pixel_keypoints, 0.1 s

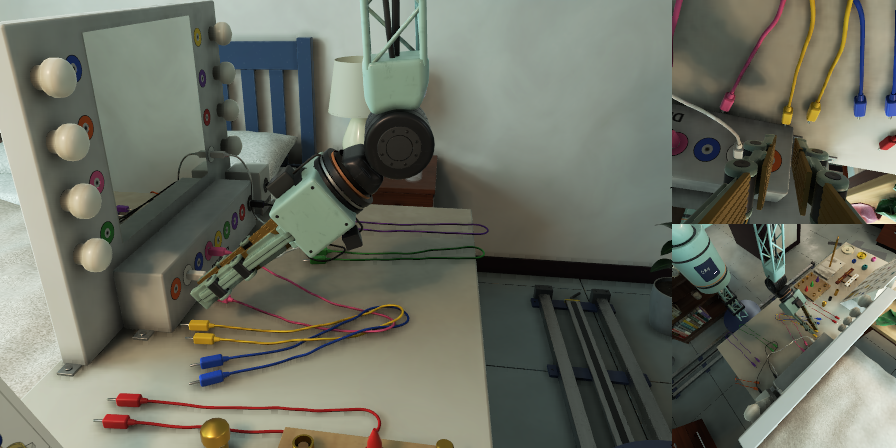R -177 88 801, -75 58 32, -7 41 -91, 21. Camera 479, -2 -91 -41

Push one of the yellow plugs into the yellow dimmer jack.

R430543513376601512368623513
